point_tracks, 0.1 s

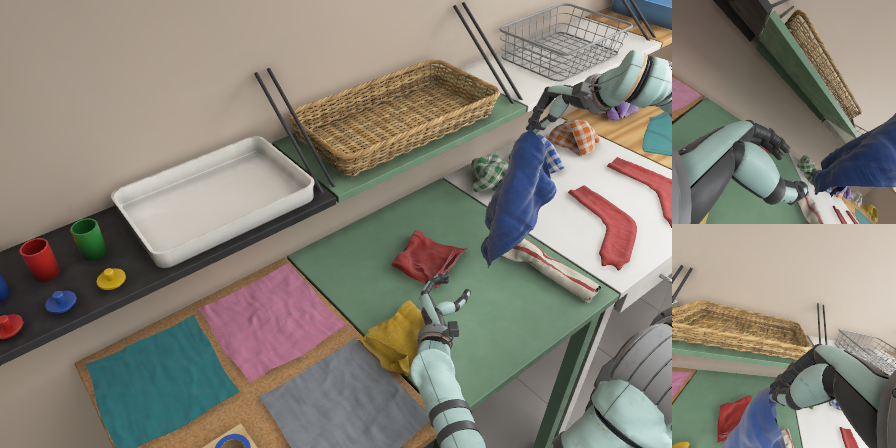R 365 -178 1083, -47 68 57, -16 -70 70, 0, tips 13 32 105, 18 41 105, 6 40 106. L 238 124 1177, 75 -48 45, 66 47 -59, 42, tips 13 -12 104, 18 -67 105, 3 -67 105. Base. Camera 1028, -4 -76 -65
0: (578.5, 72.6, 1.015)
1: (535.0, 129.4, 1.076)
2: (530.7, 123.1, 1.090)
3: (0.013, 0.032, 0.105)
4: (0.018, 0.041, 0.105)
5: (0.006, 0.040, 0.106)
10: (412.7, 318.5, 1.123)
11: (466.2, 293.4, 1.159)
12: (442.2, 277.0, 1.195)
13: (0.013, -0.012, 0.104)
14: (0.018, -0.067, 0.105)
15: (0.003, -0.067, 0.105)
base: (0.000, 0.000, 0.000)

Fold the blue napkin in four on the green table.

0: (580.1, 75.1, 1.007)
1: (534.7, 130.2, 1.074)
2: (531.7, 123.7, 1.088)
3: (0.015, 0.055, 0.095)
4: (0.017, 0.028, 0.099)
5: (0.004, 0.033, 0.102)
10: (416.2, 316.9, 1.146)
11: (467.4, 289.2, 1.181)
12: (443.0, 273.6, 1.216)
15: (0.003, -0.066, 0.105)
